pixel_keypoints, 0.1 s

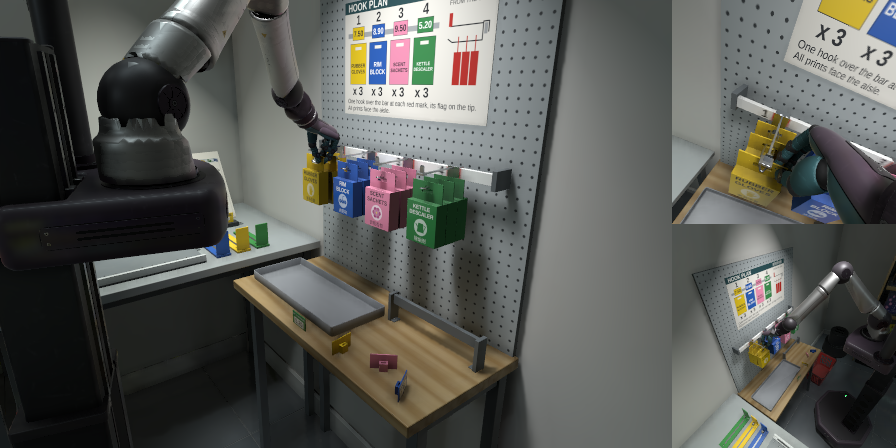R -44 -184 1233, -8 82 57, 85 -25 47, 0, tips 14 42 124, 23 53 126, 6 54 125, -10 43 56, -22 42 51. Base. Camera 606, 0 -95 -31

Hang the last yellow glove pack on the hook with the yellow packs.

R489342505482404505488402505t502519492i498490496m499492496r500500500l501500501 B500500500
